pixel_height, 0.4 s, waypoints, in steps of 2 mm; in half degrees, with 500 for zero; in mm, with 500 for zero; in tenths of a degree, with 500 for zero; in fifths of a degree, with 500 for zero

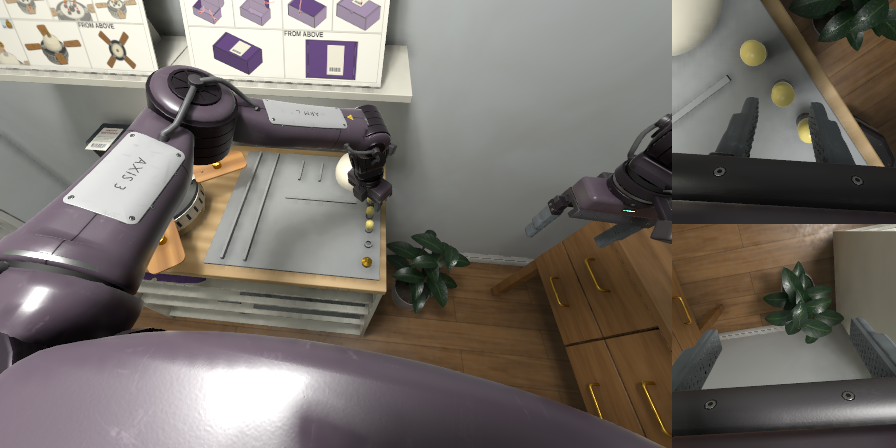R 418 405 238, 0 100 0, -98 0 18, 110. L 97 588 453, 15 98 14, 70 0 -72, 42. Base. Head 10 57. Camera 1497, 0 84 54, 100 0 0

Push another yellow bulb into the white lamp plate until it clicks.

R567234546500500500500 L369209431501500499500 B500500500
